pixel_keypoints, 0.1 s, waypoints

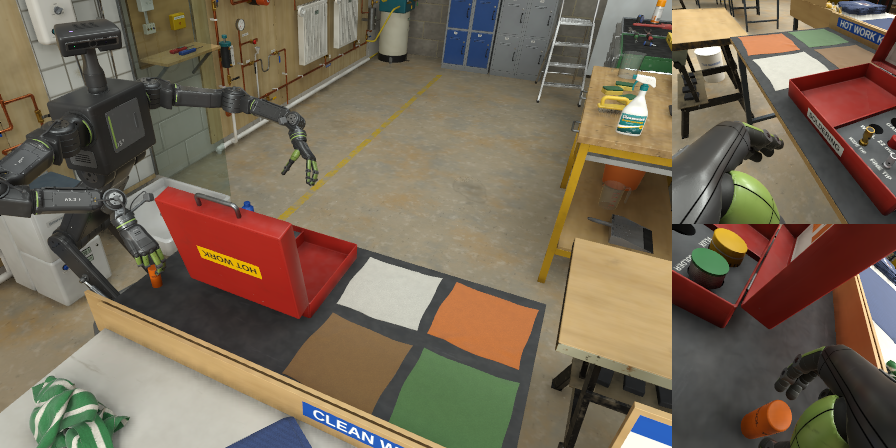R -554 126 1455, -1 83 56, 79 35 -50, 46, tips 15 16 124, 24 77 125, 7 77 125, -10 40 66, -22 39 59. L -146 -174 1776, -36 93 3, -83 -33 45, 96, tips 15 12 123, 21 -106 124, 4 -106 125, -13 -107 122, -28 -104 102. Base. Camera 996, 1 -83 -56

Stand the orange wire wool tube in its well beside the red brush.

R310518506311559506326573504t500500500i500500500m500500500r500500500l500500500 L471383500 B500500500
